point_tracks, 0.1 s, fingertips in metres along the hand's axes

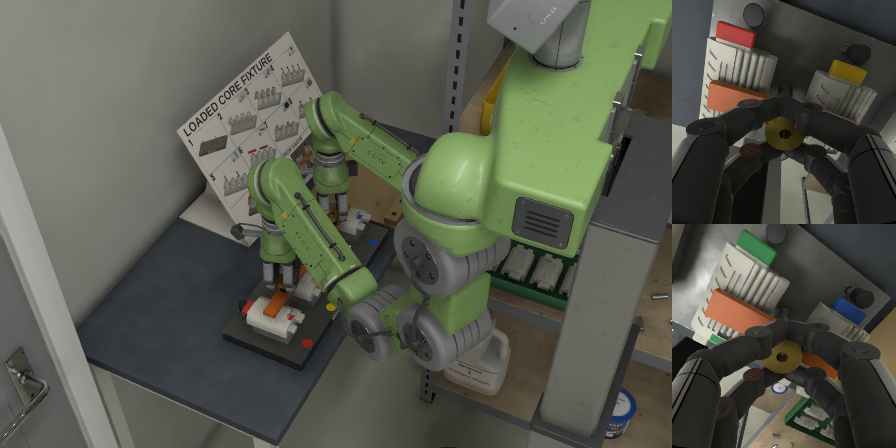R -8 -20 1791, 2 71 70, -13 -69 71, 0, tips 20 -2 143, 18 5 145, -18 6 145, -18 -6 146. L -98 108 1664, 2 71 70, 17 -69 70, 0, tips 20 1 143, 18 -5 145, -18 -7 145, -18 7 145. Base. Camera 1355, -2 -71 -70
0: (329.5, 169.0, 1.707)
1: (331.7, 216.5, 1.784)
2: (330.5, 209.8, 1.798)
3 thumb: (0.020, -0.002, 0.143)
4 index: (0.018, 0.005, 0.145)
5 middle: (-0.018, 0.006, 0.145)
6 ring: (-0.018, -0.006, 0.146)
10: (279.2, 235.5, 1.580)
11: (284.6, 276.0, 1.671)
12: (282.3, 283.7, 1.657)
13 thumb: (0.020, 0.001, 0.143)
14 index: (0.018, -0.005, 0.145)
15 middle: (-0.018, -0.007, 0.145)
16 ring: (-0.018, 0.007, 0.145)
base: (0.000, 0.000, 0.000)

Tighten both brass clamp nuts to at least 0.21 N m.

0: (329.2, 169.3, 1.706)
1: (332.0, 217.9, 1.781)
2: (329.6, 209.0, 1.799)
3 thumb: (0.019, -0.015, 0.146)
4 index: (0.018, 0.015, 0.146)
5 middle: (-0.018, 0.015, 0.146)
6 ring: (-0.018, -0.014, 0.146)
10: (279.3, 234.6, 1.580)
11: (284.7, 273.8, 1.673)
12: (282.5, 284.1, 1.654)
13 thumb: (0.019, 0.014, 0.147)
14 index: (0.018, -0.014, 0.147)
15 middle: (-0.018, -0.015, 0.147)
16 ring: (-0.018, 0.015, 0.147)
